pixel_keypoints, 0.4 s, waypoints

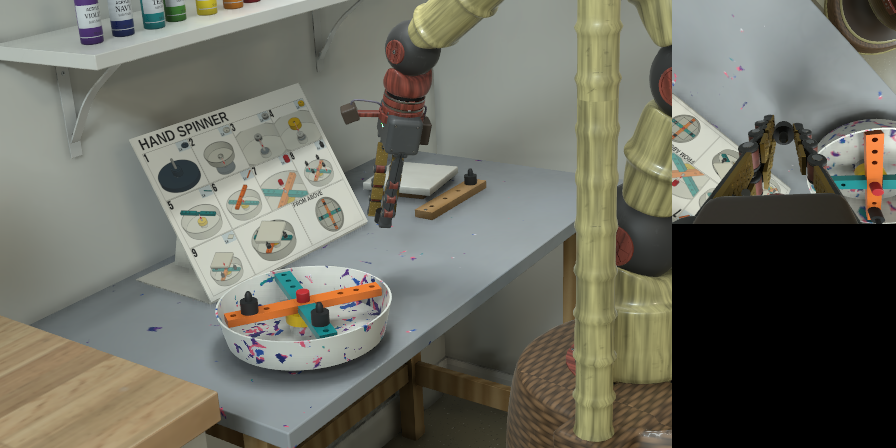R 78 -22 1635, -13 86 50, 12 52 -85, 23. Base. Camera 703, -8 -93 -35

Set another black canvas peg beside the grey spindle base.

R521417442522525429523534439 B500500500
